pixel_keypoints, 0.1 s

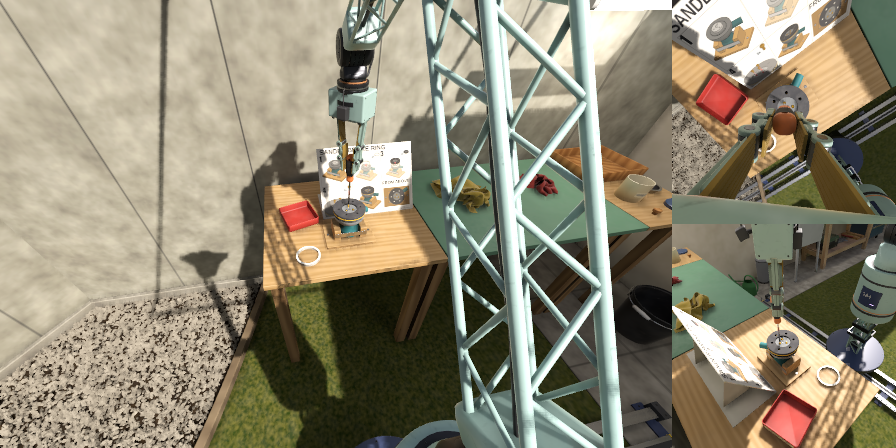R 47 -204 911, 0 74 67, 84 36 -41, 31. Base. Camera 778, 0 -74 -67

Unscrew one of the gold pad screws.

R514359499509406501517413497 B500500500
